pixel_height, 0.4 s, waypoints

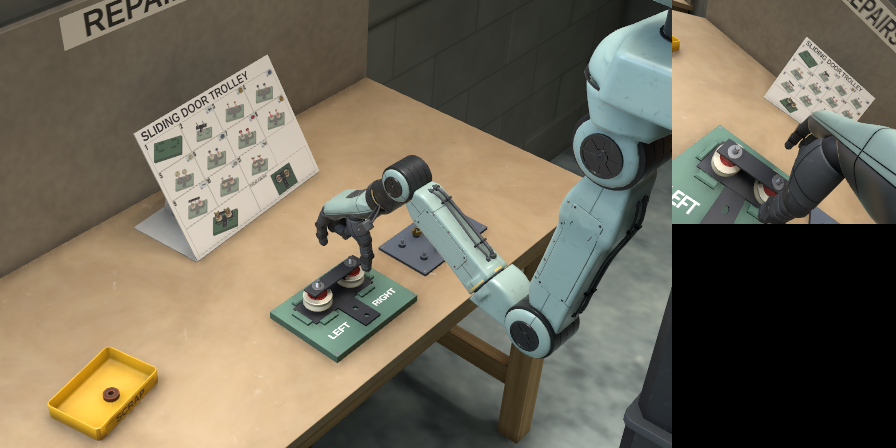R 30 1271 1537, -1 100 3, -75 -3 66, 63, tips 20 -1 149, 20 110 150, 8 52 90, -14 49 79. Base. Camera 1390, 1 62 79, 100 -1 0

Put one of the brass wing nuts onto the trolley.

R358238118500497500476t500517500i500483500m500500500r500500500 B500500500
